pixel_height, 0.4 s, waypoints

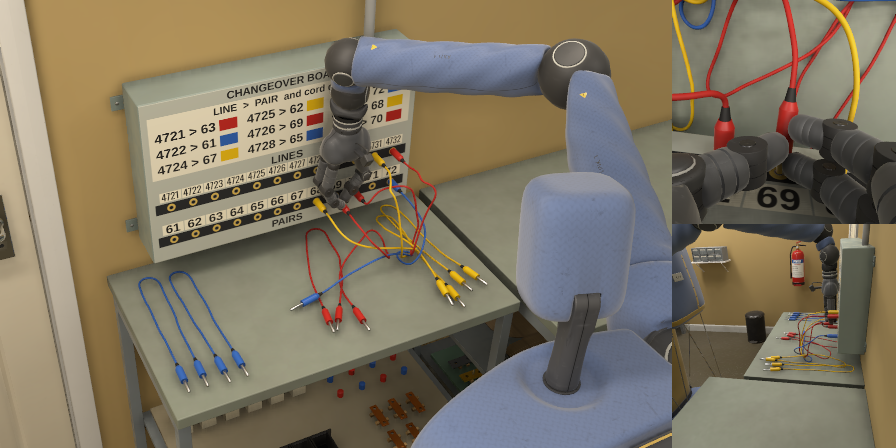R 49 1168 1663, -2 100 5, -85 0 -52, 0, tips 0 -8 173, 15 12 176, -15 10 177. Base. Camera 1312, 2 60 80, 100 -3 0

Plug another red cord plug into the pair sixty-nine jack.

R341195142500500500500t500499501i500500501m500498500 B500500500
